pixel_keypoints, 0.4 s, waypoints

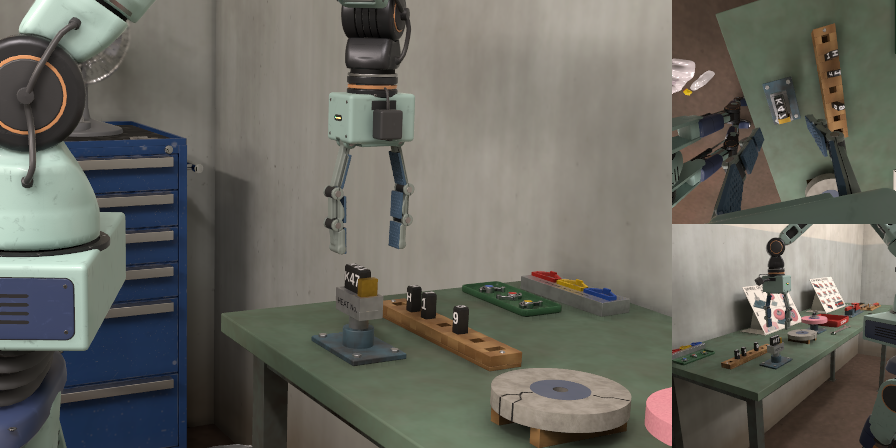R 42 14 1409, -2 98 18, 88 -7 47, 75. Base. Camera 1287, 3 -98 -19

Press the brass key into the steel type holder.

R528306489491450488558444490
